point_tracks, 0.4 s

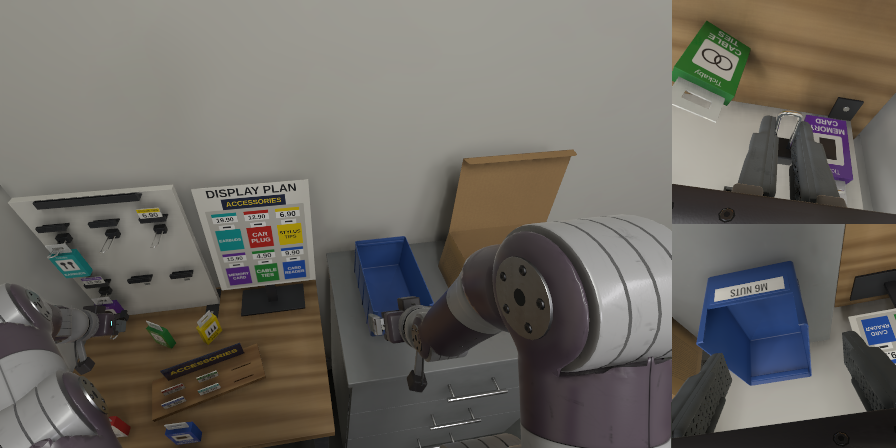R 126 193 681, -9 17 98, -99 10 -10, 94. L -574 268 864, -5 31 95, -99 8 -8, 16. Base. Camera 1653, 0 -73 -68
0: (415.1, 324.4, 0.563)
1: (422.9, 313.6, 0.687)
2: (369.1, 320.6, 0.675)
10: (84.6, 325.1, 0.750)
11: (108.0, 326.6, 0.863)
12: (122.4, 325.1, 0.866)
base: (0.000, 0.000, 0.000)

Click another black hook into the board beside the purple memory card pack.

0: (415.2, 324.3, 0.563)
1: (422.9, 313.5, 0.687)
2: (369.1, 320.5, 0.675)
10: (115.7, 301.6, 0.781)
11: (136.7, 305.6, 0.894)
12: (144.5, 304.7, 0.896)
